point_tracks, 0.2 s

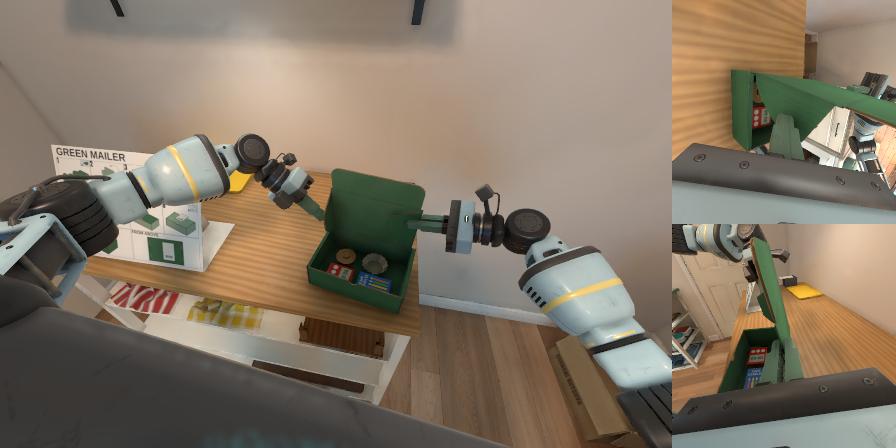R 178 -5 597, -89 -9 44, 35 -75 56, 5. L -38 -22 636, 70 60 39, 62 -24 -75, 0. Base. Head 15 44. Camera 592, 0 -72 -70
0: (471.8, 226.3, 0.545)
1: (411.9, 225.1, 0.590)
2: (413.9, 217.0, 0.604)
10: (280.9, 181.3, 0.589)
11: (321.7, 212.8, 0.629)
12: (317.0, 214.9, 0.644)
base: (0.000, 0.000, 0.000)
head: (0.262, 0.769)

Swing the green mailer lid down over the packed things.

0: (470.1, 235.1, 0.535)
1: (409.9, 230.5, 0.587)
2: (412.0, 223.2, 0.596)
10: (280.3, 188.8, 0.587)
11: (321.3, 220.1, 0.626)
12: (316.5, 222.1, 0.641)
